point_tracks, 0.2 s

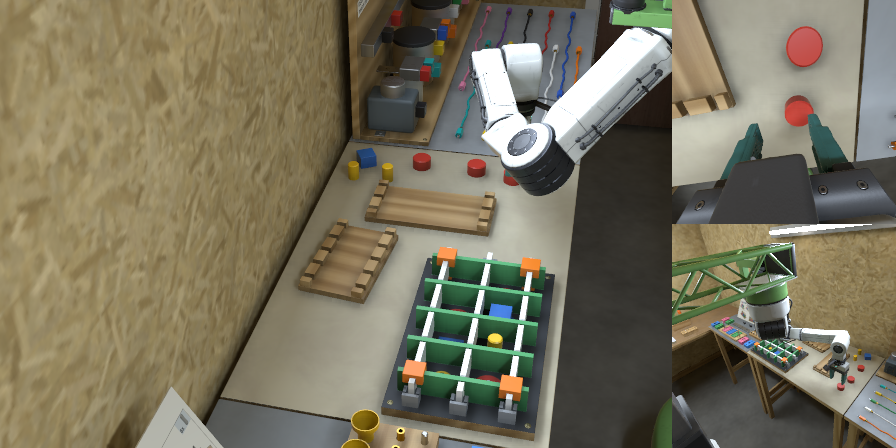R 370 -128 1895, 5 81 58, 27 -57 78, 57. Base. Camera 1081, -4 -81 -59
0: (517.6, 110.2, 1.825)
1: (511.4, 171.3, 1.865)
2: (515.6, 151.9, 1.925)
base: (0.000, 0.000, 0.000)

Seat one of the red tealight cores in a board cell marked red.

0: (517.9, 106.9, 1.842)
1: (511.6, 167.4, 1.882)
2: (515.9, 148.2, 1.942)
